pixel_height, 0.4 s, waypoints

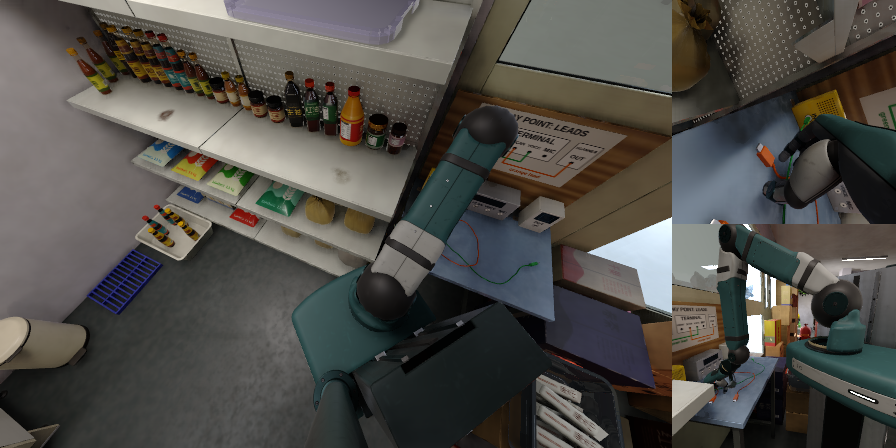R 368 821 473, 35 94 -4, 22 -4 98, 19, tips 15 23 124, 15 71 125, 6 44 74. Base. Camera 867, 0 86 51, 100 0 0

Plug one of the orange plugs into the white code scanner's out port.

R420227041495489493500t500500500i500500500m500500500 B499500500
